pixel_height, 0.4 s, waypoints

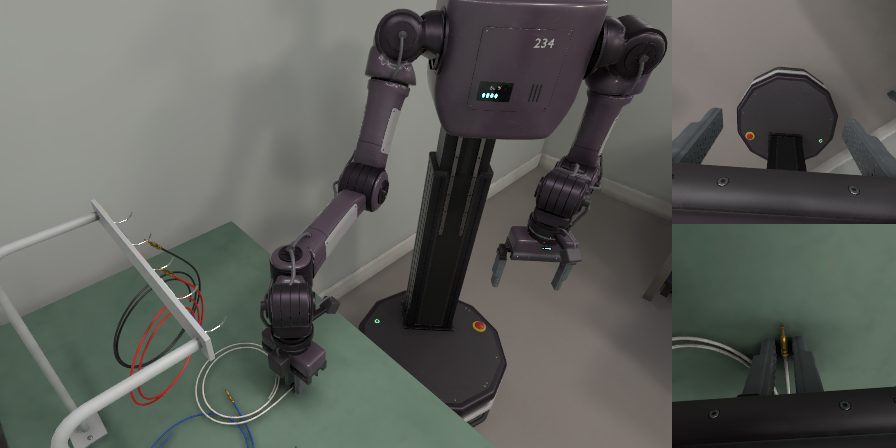R -60 729 466, 0 100 0, 76 0 -65, 15. L 390 622 627, 0 100 0, -100 0 5, 110. Camera 741, 1 61 79, 100 -2 0

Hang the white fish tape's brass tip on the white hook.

R295380014500500500485 L525280119
